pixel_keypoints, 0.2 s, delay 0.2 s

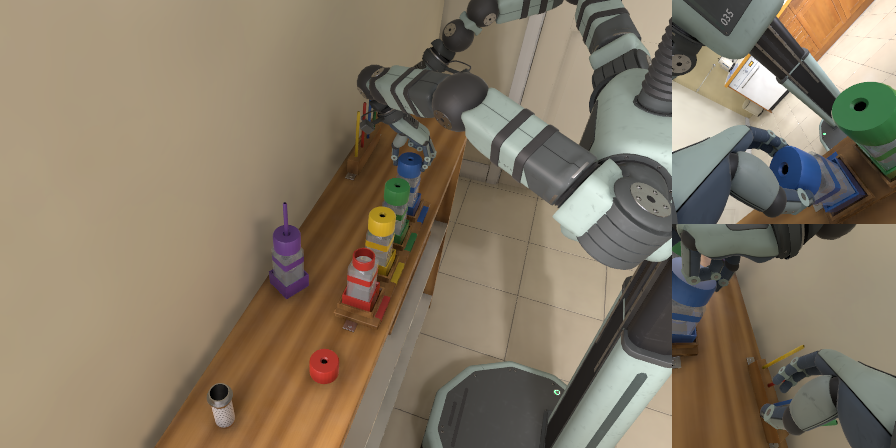R 174 -277 1334, -3 73 69, -99 8 -13, 24, tips 13 21 104, 20 58 105, 5 58 105, -8 34 55. L 164 -135 1219, -3 73 68, -98 -16 13, 45, tips 13 -10 105, 21 -68 105, 5 -68 105, -9 -35 48. Base. Camera 875, 2 -73 -68

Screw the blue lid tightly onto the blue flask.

R577260500580327500560329500t500500500i500500500m500500499r500500500 L580338499561404498583410500t500486499i499507500m500507499r500499499 B500500500
